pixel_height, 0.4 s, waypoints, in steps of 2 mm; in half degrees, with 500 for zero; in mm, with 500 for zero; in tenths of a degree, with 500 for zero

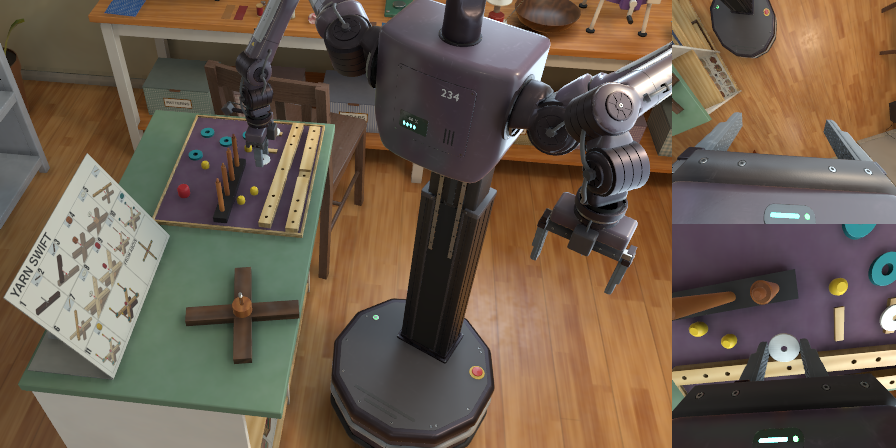R -191 1199 1404, -1 100 0, 20 0 98, 41. L 381 793 669, 0 100 0, 83 0 -56, 110. Base. Camera 2084, 1 72 69, 100 -1 0

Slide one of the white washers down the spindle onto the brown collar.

R255187450500515499497 L572267646 B500500500
